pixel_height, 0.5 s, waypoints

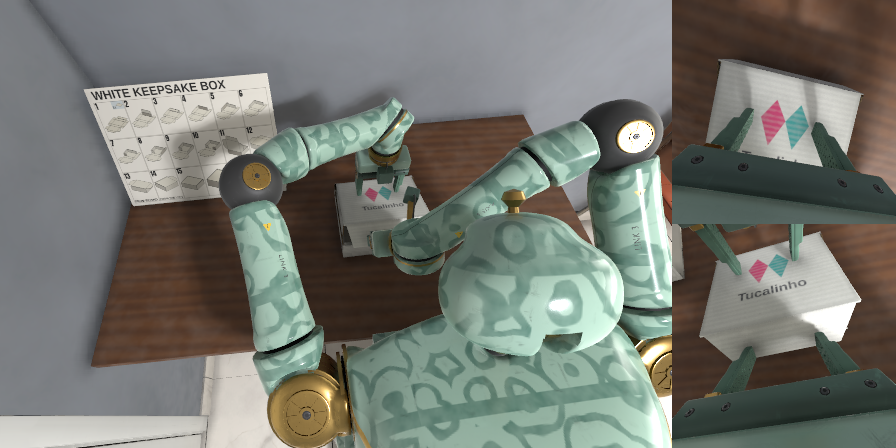R 106 651 339, -6 85 52, 99 -1 12, 81. L 85 660 478, -2 100 1, 99 1 11, 79. Base. Camera 764, -2 87 50, 100 2 0

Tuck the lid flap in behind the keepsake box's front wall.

R389233109501500500500 L377187104500500500500
